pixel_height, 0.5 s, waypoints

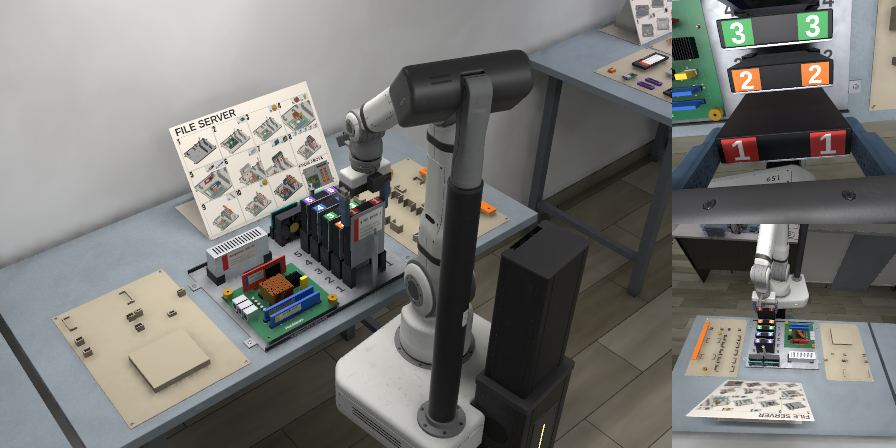R 51 1015 1425, 0 100 0, 79 0 62, 101. Base. Camera 1208, -1 59 80, 100 1 0

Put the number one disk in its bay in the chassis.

R364227145500500500490 B500500500
